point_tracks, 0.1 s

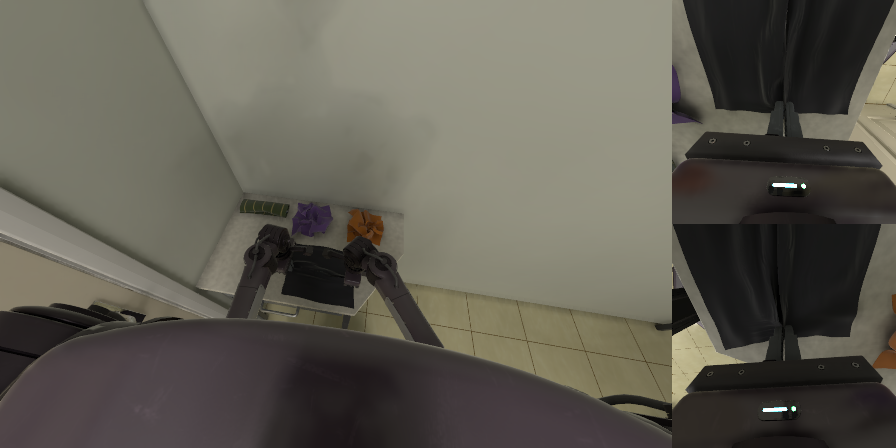R 53 185 771, -3 53 85, 19 -83 53, 3. L -164 152 793, 3 55 84, -19 82 -53, 3. Base. Head 9 57. Camera 1562, 0 -54 -84
0: (354.2, 263.4, 0.670)
1: (349.9, 279.8, 0.765)
2: (350.9, 273.5, 0.777)
10: (280.8, 250.7, 0.692)
11: (287.7, 268.8, 0.787)
12: (289.6, 262.9, 0.799)
base: (0.000, 0.000, 0.000)
head: (0.152, 0.998)

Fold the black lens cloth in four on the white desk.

0: (354.1, 263.4, 0.667)
1: (349.8, 279.7, 0.763)
2: (350.8, 273.9, 0.774)
10: (280.7, 250.0, 0.690)
11: (287.6, 268.4, 0.784)
12: (289.6, 262.1, 0.797)
